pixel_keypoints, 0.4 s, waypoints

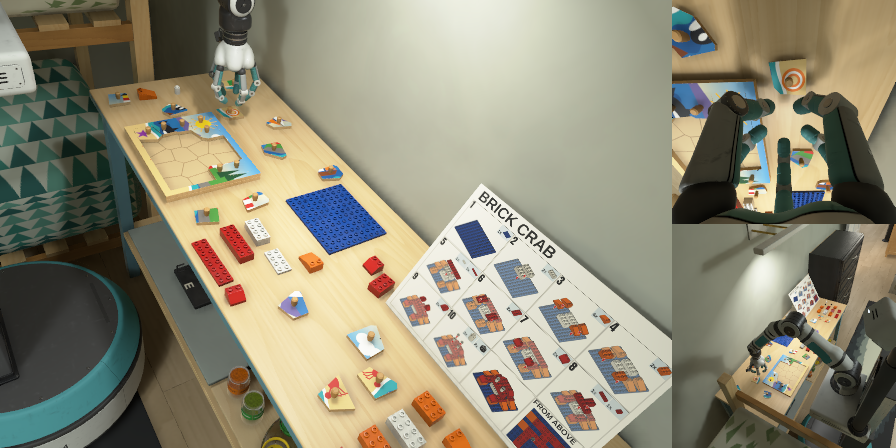R -272 -342 1367, -16 73 67, 92 36 -18, 46, tips 0 -31 146, 30 -10 146, 18 25 147, -18 25 147, -29 -9 146. Base. Camera 792, 16 -73 -67

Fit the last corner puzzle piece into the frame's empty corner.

R395249529387306526403314528t500508500i493502500m495493500r505493500l507502500 B500500500
